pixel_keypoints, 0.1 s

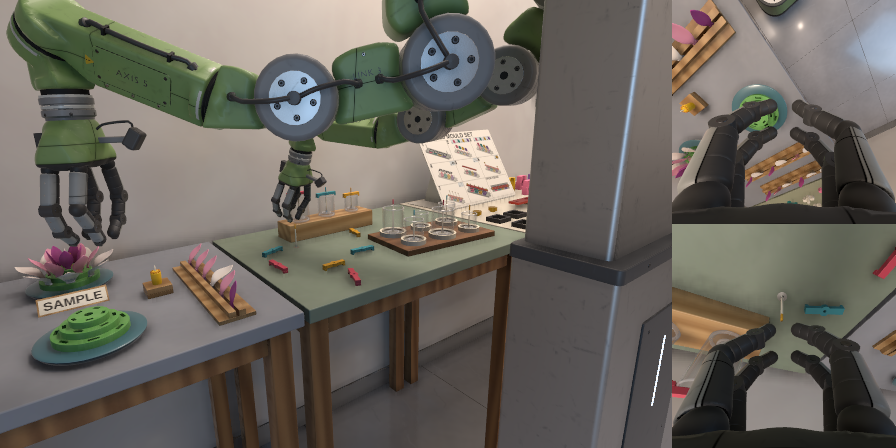R -127 -28 1111, -22 89 41, -54 24 -80, 16, tips 18 -16 147, 18 16 147, -18 16 147, -18 -16 147. L -331 11 559, 4 97 25, -5 26 -97, 16, tips 18 16 146, 18 -16 146, -18 -16 146, -18 16 146. Base. Camera 1149, -4 -97 -26

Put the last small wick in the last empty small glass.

R461425503457485499450488505t500501500i500499500m500500500r500500500 L240378500249517496267505504i500499500m500499500r500501500 B500500500
